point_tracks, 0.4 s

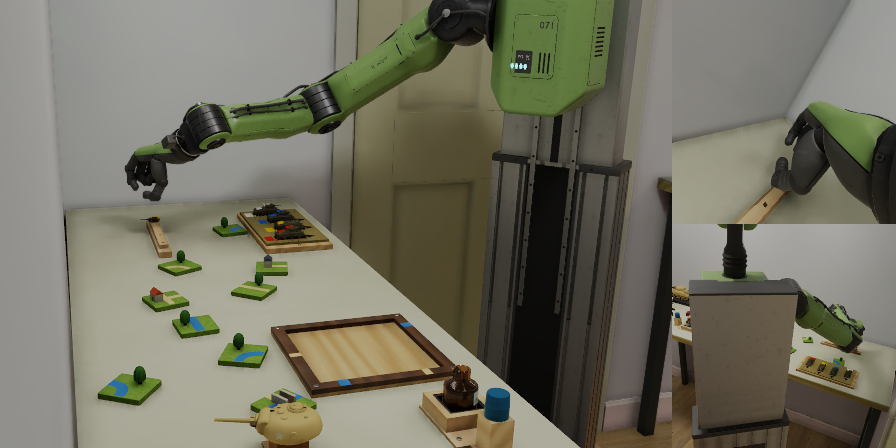R -389 -56 1586, -35 89 30, -72 -46 52, 11, tips 18 29 107, 17 66 108, 6 43 74, -10 40 66. Base. Camera 463, 3 -96 -27
0: (156.1, 139.3, 1.550)
1: (144.0, 198.3, 1.578)
2: (134.8, 191.4, 1.594)
3: (0.018, 0.029, 0.107)
4: (0.017, 0.066, 0.108)
5: (0.006, 0.043, 0.074)
6: (-0.010, 0.040, 0.066)
base: (0.000, 0.000, 0.000)

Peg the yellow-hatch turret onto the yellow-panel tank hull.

0: (157.4, 138.7, 1.563)
1: (149.1, 198.1, 1.591)
2: (143.8, 192.1, 1.614)
4: (0.017, 0.066, 0.107)
base: (0.000, 0.000, 0.001)
